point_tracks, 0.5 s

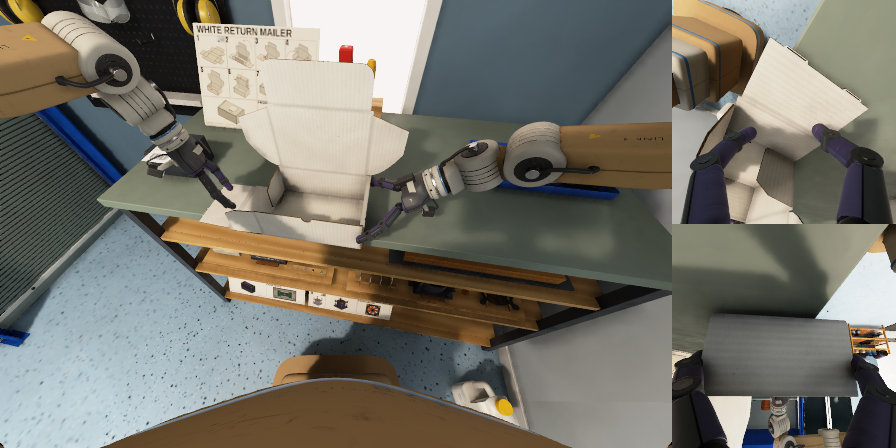R 59 -31 509, -80 29 52, -12 77 -63, 126, tips 0 -88 136, 0 80 141. L -260 -72 546, 34 58 74, -39 -63 67, 64, tips 0 41 146, 0 -40 146. Base. Head 0 52. Camera 433, 0 -62 -79
0: (412.9, 190.0, 0.447)
1: (362.5, 187.9, 0.555)
2: (359.2, 235.4, 0.464)
3: (0.000, -0.088, 0.136)
4: (0.000, 0.080, 0.141)
10: (187.7, 153.5, 0.457)
11: (227.1, 184.7, 0.574)
12: (229.5, 203.4, 0.517)
13: (0.000, 0.041, 0.146)
14: (0.000, -0.040, 0.146)
base: (0.000, 0.000, 0.000)
head: (0.000, 0.901)

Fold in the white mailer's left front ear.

0: (412.3, 189.9, 0.446)
1: (362.0, 187.9, 0.554)
2: (358.7, 235.5, 0.463)
3: (0.000, -0.065, 0.146)
4: (0.000, 0.042, 0.149)
10: (190.4, 169.0, 0.430)
11: (229.1, 198.8, 0.548)
12: (233.9, 219.7, 0.492)
14: (0.000, -0.040, 0.147)
base: (0.000, 0.000, -0.001)
